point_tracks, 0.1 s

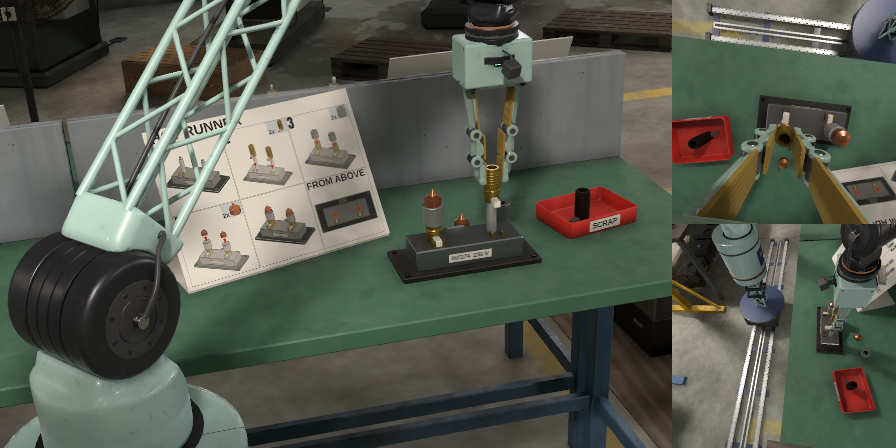R 278 -100 1768, 6 91 42, -98 13 -14, 27. Camera 1691, -7 -91 -42
0: (490.6, 103.2, 1.718)
1: (503.1, 165.7, 1.771)
2: (477.9, 169.0, 1.765)

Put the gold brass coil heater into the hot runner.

0: (490.5, 110.3, 1.724)
1: (500.6, 172.8, 1.776)
2: (480.5, 175.5, 1.771)
